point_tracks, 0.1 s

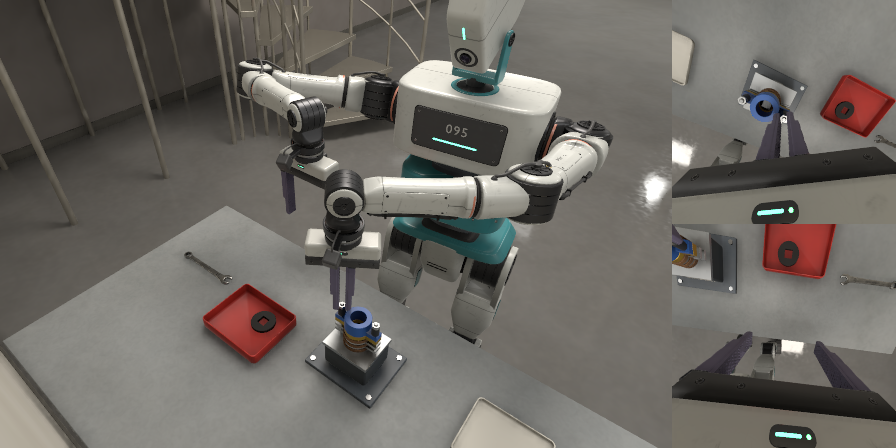R -59 -14 1020, -1 78 63, -78 -40 48, 116. L 12 152 853, 0 77 64, -100 -5 6, 13. Base. Camera 1671, 1 -78 -63
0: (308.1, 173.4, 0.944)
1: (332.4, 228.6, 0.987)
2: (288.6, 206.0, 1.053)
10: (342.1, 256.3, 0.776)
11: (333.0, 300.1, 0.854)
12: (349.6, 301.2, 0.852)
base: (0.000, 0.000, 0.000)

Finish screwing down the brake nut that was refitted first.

0: (308.1, 173.3, 0.944)
1: (332.4, 228.6, 0.987)
2: (288.6, 205.9, 1.053)
10: (342.1, 256.4, 0.776)
11: (330.5, 300.2, 0.854)
12: (352.0, 301.6, 0.851)
